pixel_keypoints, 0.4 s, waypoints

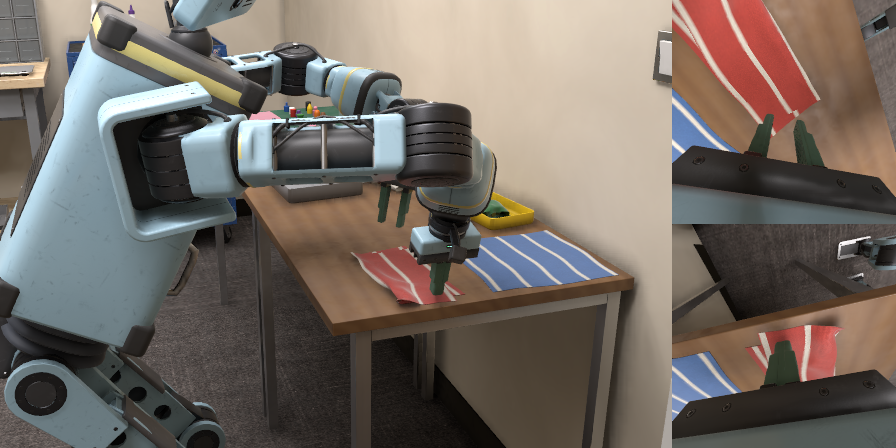R 181 112 1392, -7 83 56, -95 11 -28, 0. L 111 -11 1565, -15 95 28, -88 -25 40, 29. Base. Camera 1381, -1 -94 -34

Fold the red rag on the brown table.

R612518499606599499596601499 L564404500 B500500500
